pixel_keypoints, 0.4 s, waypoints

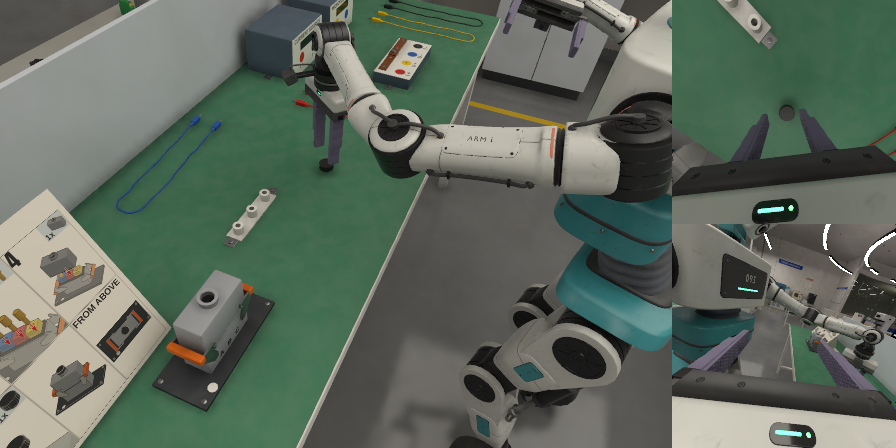R 419 -381 1020, -39 69 -60, -91 -40 14, 128. L -22 -167 1124, -6 69 72, -49 -65 59, 58. Base. Camera 753, 4 -70 -71

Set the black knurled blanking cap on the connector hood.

R710183500 L493323510482377510499406510 B500500500
